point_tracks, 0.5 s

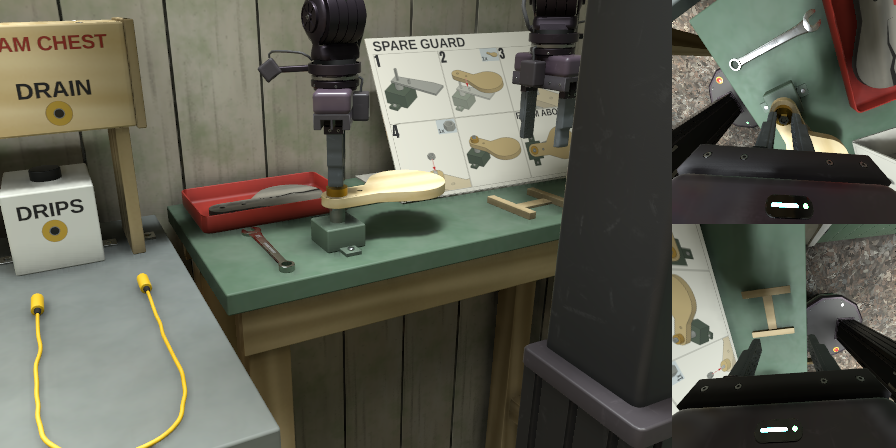R 322 -139 932, 2 94 35, 42 31 -85, 64. L 1 -68 834, 2 94 34, 9 -34 93, 20. Base. Camera 330, -2 -94 -35
0: (550.8, 53.6, 0.891)
1: (523.9, 128.9, 0.968)
2: (562.7, 138.6, 0.897)
10: (334.2, 85.9, 0.792)
11: (337.1, 170.0, 0.852)
12: (334.4, 177.7, 0.815)
base: (0.000, 0.000, 0.000)

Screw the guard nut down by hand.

0: (550.6, 53.8, 0.891)
1: (523.9, 129.0, 0.968)
2: (562.6, 138.8, 0.897)
10: (334.2, 85.9, 0.793)
11: (324.0, 171.8, 0.845)
12: (347.8, 175.8, 0.823)
